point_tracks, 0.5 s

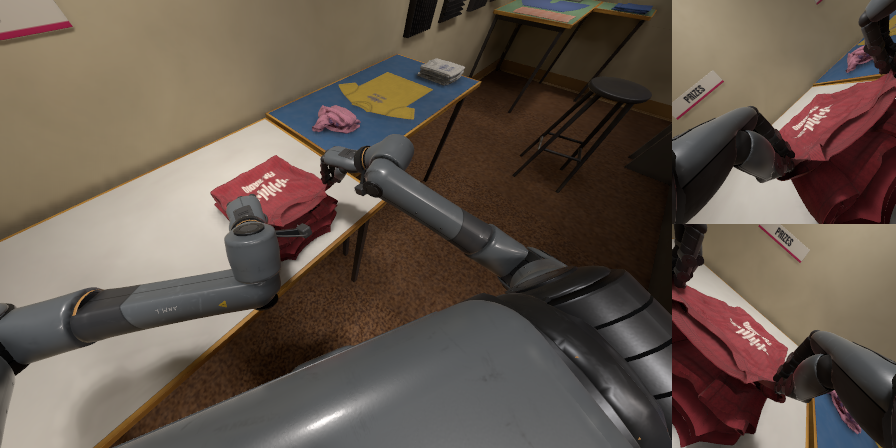R -22 -126 640, -28 38 89, -76 -65 4, 0, tips 16 41 124, 24 51 125, 6 51 126, -13 48 121. L -190 -5 545, -17 28 95, 45 87 -17, 0, tips 16 -38 124, 24 -50 125, 6 -51 125, -13 -47 121. Base. Head -20 55. Camera 609, 0 -57 -82
0: (339.5, 151.2, 0.533)
1: (329.8, 181.1, 0.639)
2: (324.5, 176.6, 0.640)
3: (0.016, 0.041, 0.124)
4: (0.024, 0.051, 0.125)
5: (0.006, 0.051, 0.126)
6: (-0.013, 0.048, 0.121)
10: (247.0, 203.1, 0.432)
11: (258.5, 224.5, 0.543)
12: (255.3, 217.3, 0.547)
13: (0.016, -0.038, 0.124)
14: (0.024, -0.050, 0.125)
15: (0.006, -0.051, 0.125)
16: (-0.013, -0.047, 0.121)
base: (0.000, 0.000, 0.000)
head: (-0.352, 0.960)

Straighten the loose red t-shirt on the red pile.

0: (343.7, 160.1, 0.541)
1: (333.5, 188.2, 0.646)
2: (328.3, 183.7, 0.647)
3: (0.022, 0.076, 0.105)
4: (0.022, 0.029, 0.114)
5: (0.006, 0.037, 0.118)
10: (253.8, 212.6, 0.439)
11: (263.8, 231.8, 0.551)
12: (260.6, 224.7, 0.555)
13: (0.022, -0.072, 0.107)
14: (0.022, -0.029, 0.114)
15: (0.006, -0.040, 0.119)
16: (-0.012, -0.047, 0.121)
